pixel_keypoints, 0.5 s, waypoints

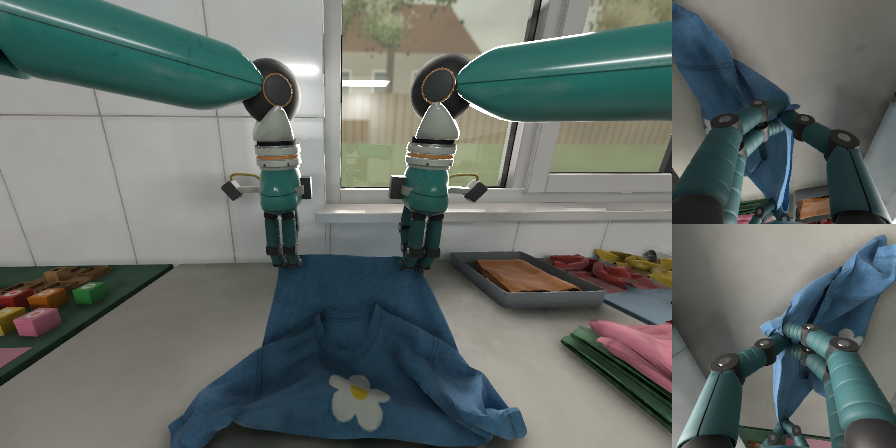R 118 57 358, -3 92 40, 1 40 -92, 0, tips 0 -4 142, 12 7 145, -12 7 145. L -75 55 369, 2 92 40, 2 -40 92, 0, tips 0 6 142, 12 -6 145, -12 -5 145. Base. Head 0 15. Camera 1083, 0 -97 -26

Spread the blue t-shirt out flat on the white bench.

R597374391576498424580507421t500516491i500485493m500485493 L438377383450497417447506414t500482490i500518491m500516492 B500500500 E501500
